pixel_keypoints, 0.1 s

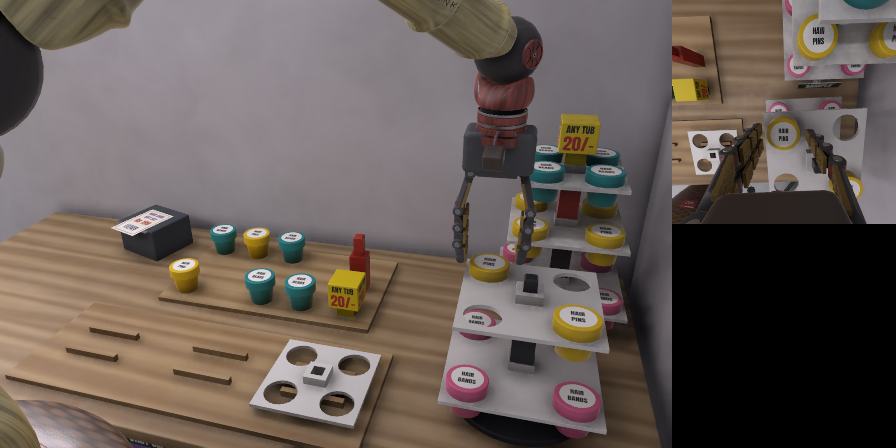R 225 34 835, 5 90 44, 95 9 -29, 68. Base. Camera 618, -4 -90 -43

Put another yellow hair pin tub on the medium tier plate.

R648399499611512499674521499 B500500500
